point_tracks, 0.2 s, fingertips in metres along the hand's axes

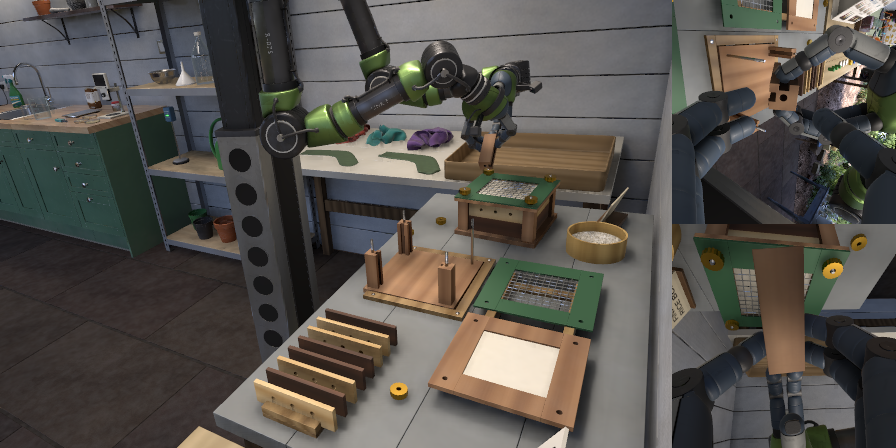R 341 -181 1084, 33 55 77, -90 -7 44, 18, tips 0 -17 144, 12 18 145, -12 18 146. L 362 -228 1114, -32 84 -43, -42 -53 -73, 42, tips 0 30 146, 12 -29 147, -12 -29 146. Base. Camera 565, -10 -91 -40
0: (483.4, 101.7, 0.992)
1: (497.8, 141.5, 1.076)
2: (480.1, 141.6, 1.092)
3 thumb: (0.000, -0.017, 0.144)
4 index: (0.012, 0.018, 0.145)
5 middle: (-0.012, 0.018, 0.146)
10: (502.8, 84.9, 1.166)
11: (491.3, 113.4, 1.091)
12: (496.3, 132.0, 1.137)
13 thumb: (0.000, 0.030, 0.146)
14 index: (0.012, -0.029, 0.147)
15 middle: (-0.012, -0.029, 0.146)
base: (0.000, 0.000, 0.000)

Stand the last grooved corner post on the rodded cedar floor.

0: (483.7, 101.8, 0.991)
1: (494.4, 141.7, 1.079)
2: (483.7, 141.7, 1.089)
3 thumb: (0.000, 0.008, 0.131)
4 index: (0.012, -0.006, 0.134)
5 middle: (-0.012, -0.007, 0.135)
10: (501.8, 88.7, 1.161)
11: (490.6, 117.7, 1.086)
12: (495.5, 136.1, 1.132)
14 index: (0.012, -0.029, 0.146)
